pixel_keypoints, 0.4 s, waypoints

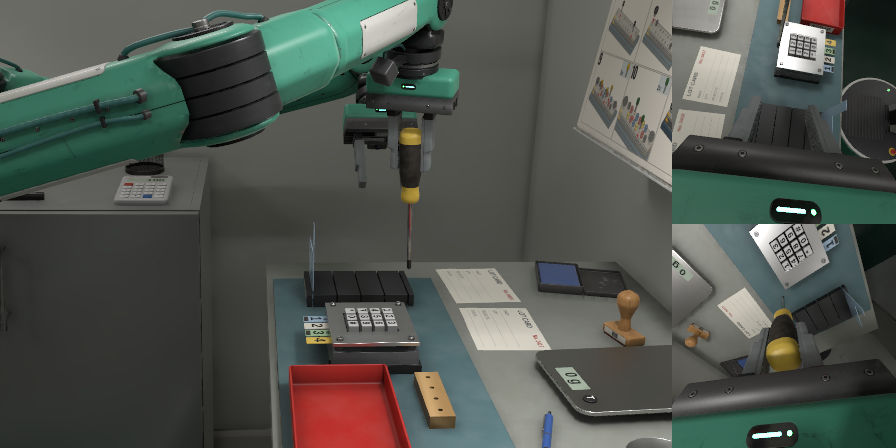R 98 -84 1211, 1 90 43, -96 -12 27, 29. L 71 -69 1389, 4 90 -44, -100 0 -9, 52. Base. Camera 559, 3 -95 -31

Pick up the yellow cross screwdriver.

R571278525576416507556406520 L541331500522431500569431500 B500500500
